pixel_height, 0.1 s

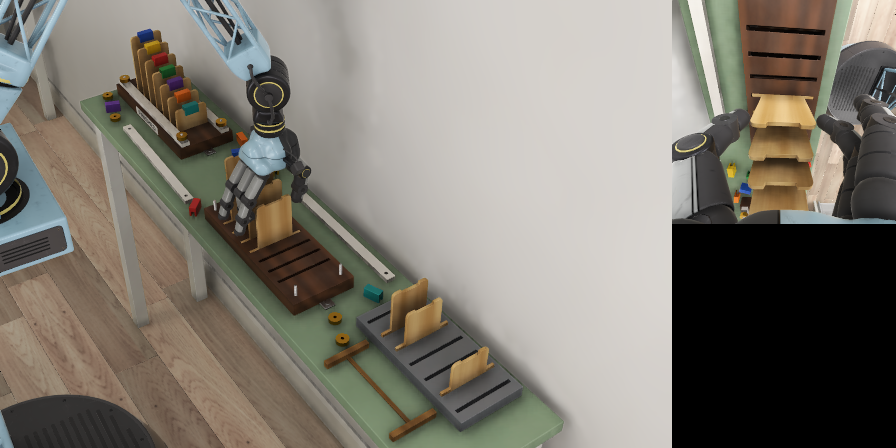R -128 1150 1468, -1 100 -1, -82 -1 -57, 88, tips 0 -57 177, 30 95 177, 0 54 178, -30 97 176. Base. Camera 1284, 0 63 77, 100 0 0

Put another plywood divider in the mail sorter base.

R272200139500500500516t500488499i500520489m500509500r500516490
